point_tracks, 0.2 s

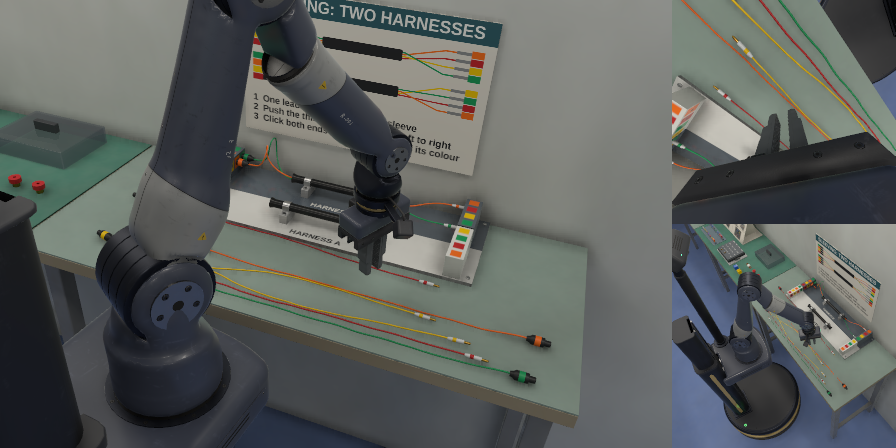R 57 65 1027, -3 77 63, -76 40 -52, 14. Base. Camera 691, 6 -83 -55
0: (374.8, 204.4, 0.952)
1: (377.2, 257.7, 1.036)
2: (362.0, 266.7, 1.018)
base: (0.000, 0.000, 0.000)

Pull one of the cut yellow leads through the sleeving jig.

0: (396.0, 221.1, 0.928)
1: (393.8, 275.9, 1.011)
2: (383.8, 287.7, 0.987)
base: (0.000, 0.000, 0.001)
